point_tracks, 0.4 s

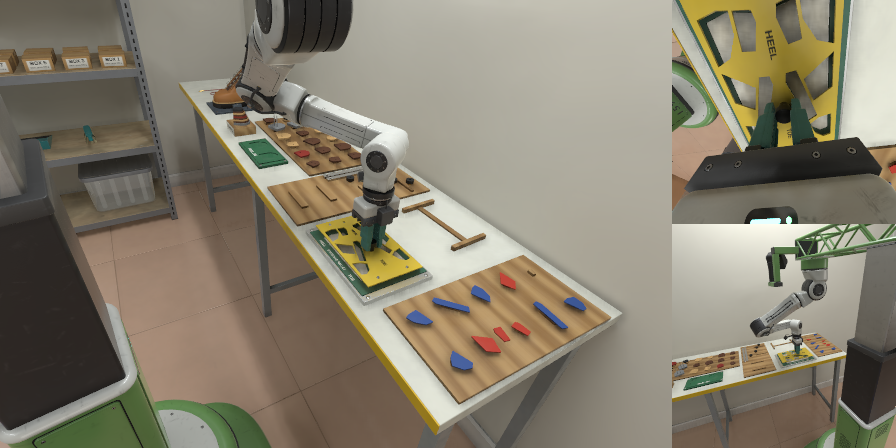R 85 44 904, -5 82 57, 87 -24 42, 22. Base. Camera 1450, 5 -82 -57
0: (376.2, 198.0, 0.836)
1: (363.2, 243.6, 0.895)
2: (377.9, 239.0, 0.913)
base: (0.000, 0.000, 0.000)

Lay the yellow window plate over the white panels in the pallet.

0: (376.0, 199.6, 0.838)
1: (366.9, 243.8, 0.902)
2: (373.9, 241.6, 0.910)
